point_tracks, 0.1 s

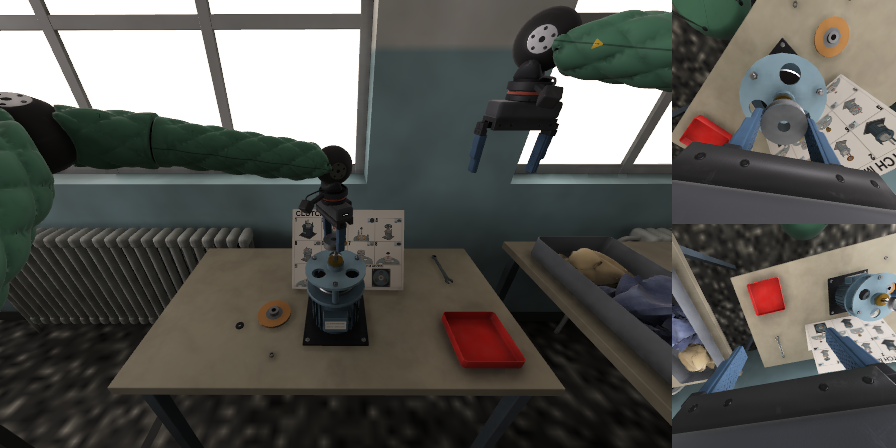R 342 -119 520, 0 86 51, -100 0 0, 110. L -5 45 684, 1 86 51, -50 -44 74, 57. Base. Head 0 30. Camera 704, 0 -86 -51
0: (523.8, 100.1, 0.459)
1: (533.5, 164.8, 0.520)
2: (470.1, 164.9, 0.520)
10: (332.5, 199.4, 0.623)
11: (326.1, 233.0, 0.713)
12: (340.4, 247.0, 0.655)
base: (0.000, 0.000, 0.000)
head: (0.001, 0.525)

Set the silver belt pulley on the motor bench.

0: (524.2, 100.1, 0.459)
1: (533.8, 164.9, 0.520)
2: (470.4, 164.9, 0.520)
10: (317.5, 195.9, 0.610)
11: (313.3, 231.4, 0.696)
12: (325.7, 243.5, 0.647)
head: (-0.002, 0.526)
